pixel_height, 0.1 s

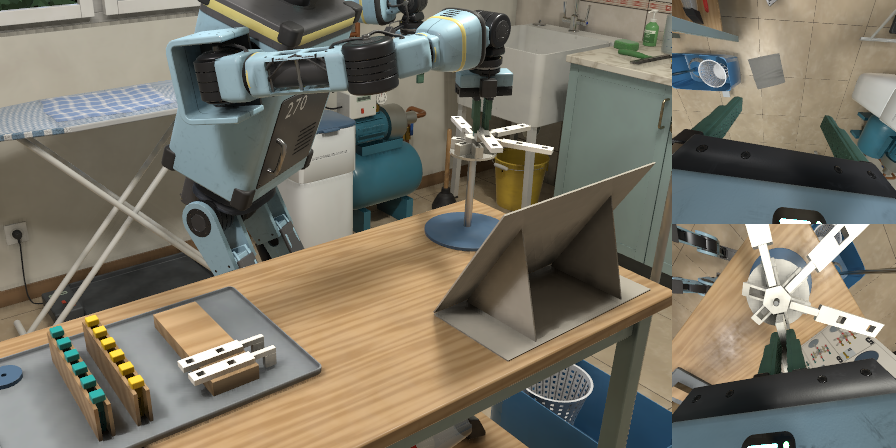R 309 494 1552, 1 100 1, 100 -1 9, 9. L 214 531 2173, 0 100 0, -41 0 91, 110. Base. Camera 770, 0 42 91, 100 0 0

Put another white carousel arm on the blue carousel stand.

R479129269500500500491 L409073239 B500500500
